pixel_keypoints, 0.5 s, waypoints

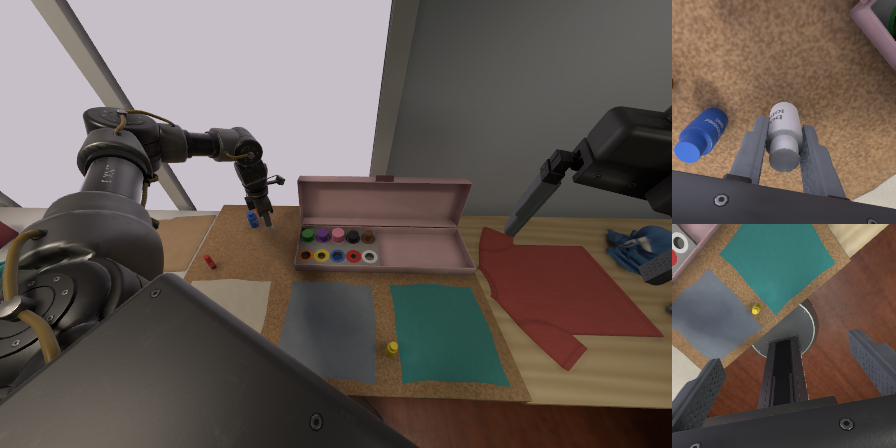R 255 22 233, 0 68 73, 87 37 -34, 110. L -249 -15 808, 0 68 73, 48 64 -60, 28. Base. Head 30 47. Camera 1465, 0 -68 -73

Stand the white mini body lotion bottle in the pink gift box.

R875361499 L438455422447502434444491427 B500500500 E500501
